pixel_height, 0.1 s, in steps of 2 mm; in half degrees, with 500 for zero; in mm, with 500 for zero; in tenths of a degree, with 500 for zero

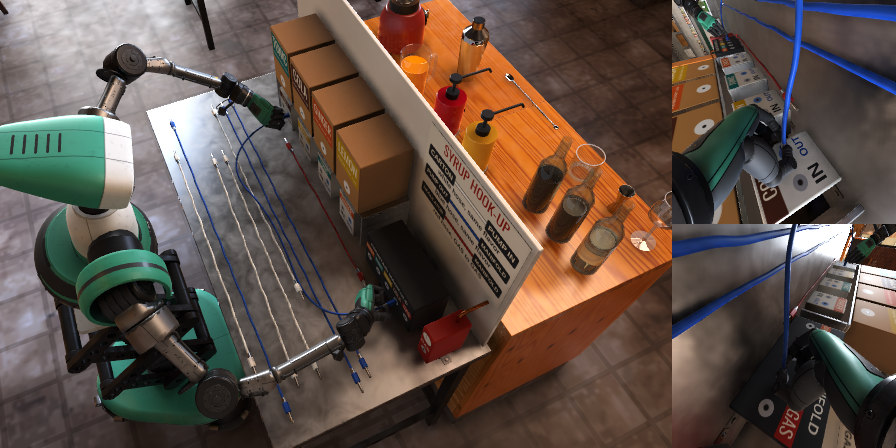R 134 1343 638, 80 53 28, -43 18 89, 1, tips 20 34 106, 19 55 108, 6 44 63, -10 42 56, -22 42 51. L -184 1335 1330, 73 54 42, -40 -16 90, 1, tips 21 -34 106, 19 -55 107, 7 -44 63, -10 -42 56, -22 -42 51. Base. Camera 2192, 0 83 56, 100 0 0

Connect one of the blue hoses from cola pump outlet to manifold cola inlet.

R389303424500501500499t501523485i504479484m500500500r500499500l500500500 L285116428500500500499t499477486i505521486m500500500r499500500l501501500 B500500500
